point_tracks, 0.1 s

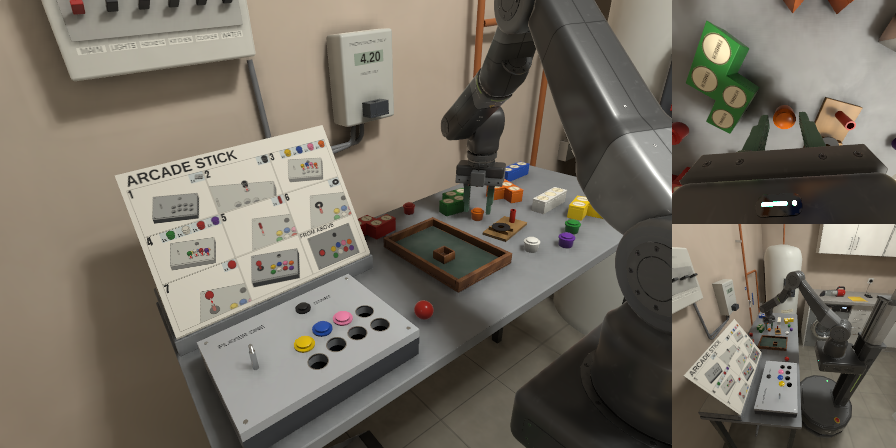R 369 -42 1037, 9 89 46, 89 14 -44, 43. Base. Camera 1305, -9 -88 -46
0: (480.1, 162.9, 0.982)
1: (464.2, 205.4, 1.051)
2: (489.3, 208.3, 1.023)
base: (0.000, 0.000, 0.000)

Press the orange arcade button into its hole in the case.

0: (480.1, 162.9, 0.982)
1: (472.0, 206.3, 1.042)
2: (481.1, 207.3, 1.032)
